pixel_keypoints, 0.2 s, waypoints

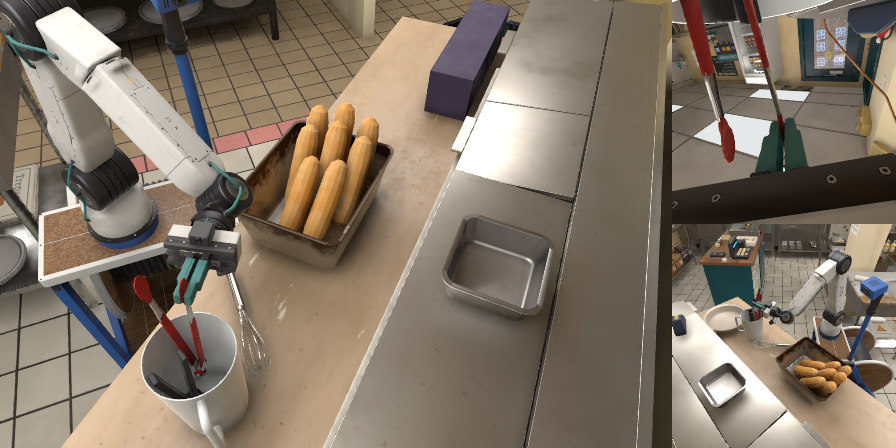R -221 103 691, -8 66 -75, 99 13 0, 4. Camera 912, -1 -65 -76

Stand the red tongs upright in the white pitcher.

R376539533348621537361624537
